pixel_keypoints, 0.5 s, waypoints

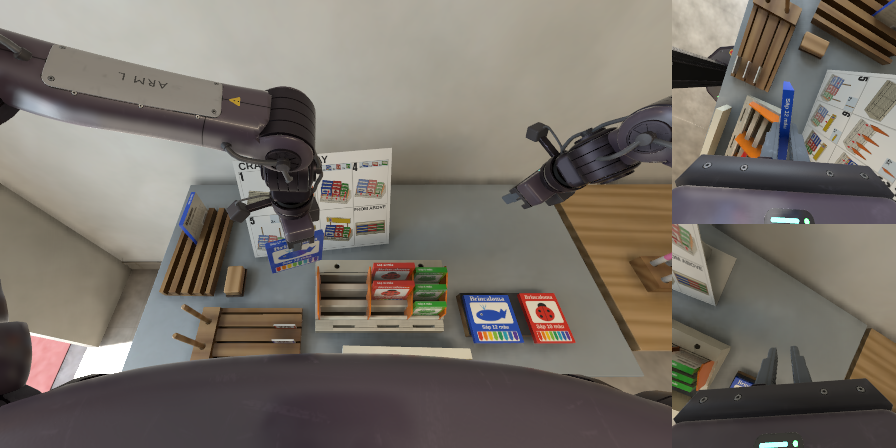R 398 -65 614, 0 17 99, 82 -56 10, 18. L -84 36 563, -9 56 82, -34 -79 51, 12. Base. Head 0 57. Camera 773, 0 -54 -84

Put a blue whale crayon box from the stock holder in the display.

R718428499669462499682448499 L523487495512529494512541504 B500500500
